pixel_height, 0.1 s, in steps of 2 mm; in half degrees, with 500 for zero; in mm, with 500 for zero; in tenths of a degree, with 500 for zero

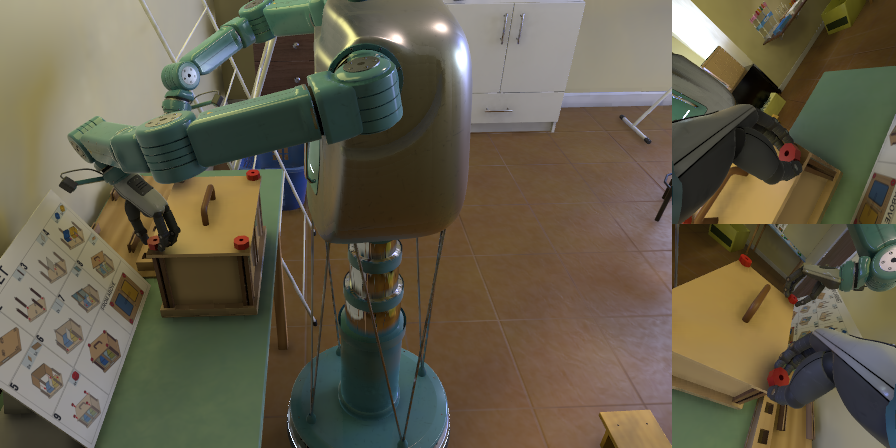R -369 665 1170, 0 100 0, -21 0 -98, 26, tips 14 26 124, 24 67 125, 6 67 125. L -359 665 902, 0 100 0, -93 0 38, 25, tips 17 -26 124, 24 -66 125, 7 -66 125. Base. Camera 1597, 0 57 82, 100 1 0

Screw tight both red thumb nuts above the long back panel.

R180172466501499500503t500499500i500501500m500501500 L154240466499499500502t500501500i500499500m500499500
